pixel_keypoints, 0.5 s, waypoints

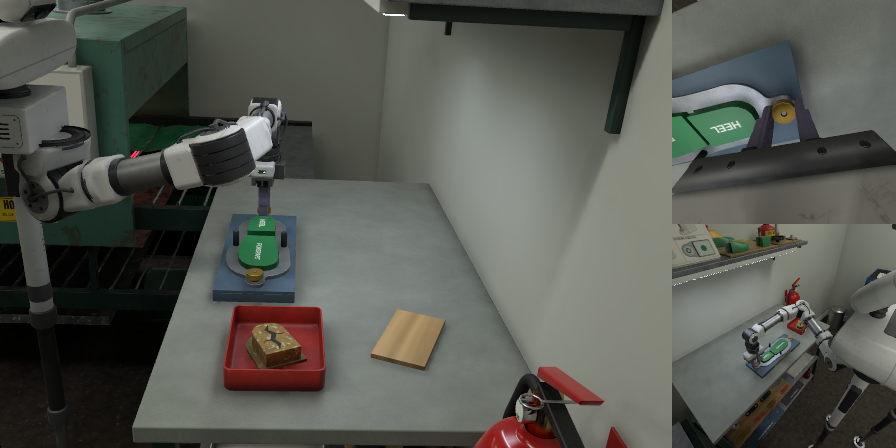R -165 -35 1538, -5 92 38, 1 -38 93, 29. Base. Camera 607, 5 -92 -38

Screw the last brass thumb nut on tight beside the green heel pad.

R429401500421478508434474491 B500500500
